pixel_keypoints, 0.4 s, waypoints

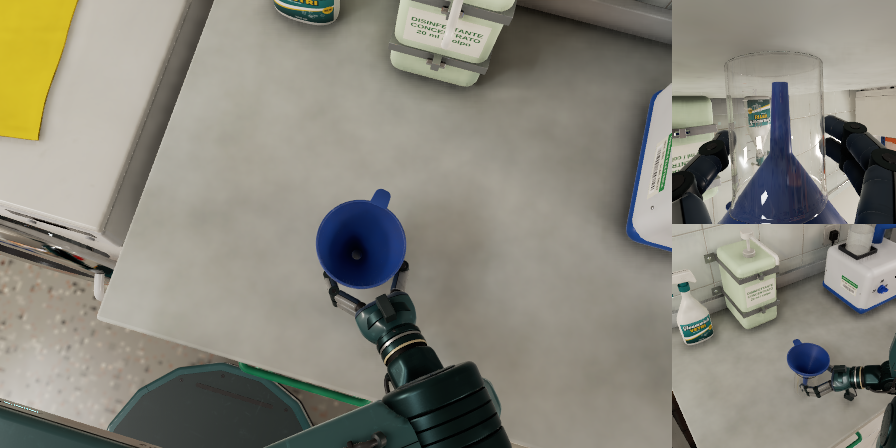R 29 51 934, -39 -73 56, -91 40 -11, 64, tips 0 -44 123, 10 34 123, -10 34 123. Camera 1875, 1 -24 -97

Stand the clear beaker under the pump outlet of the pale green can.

R559653492544532492499561494t500517499i500487499m500486499
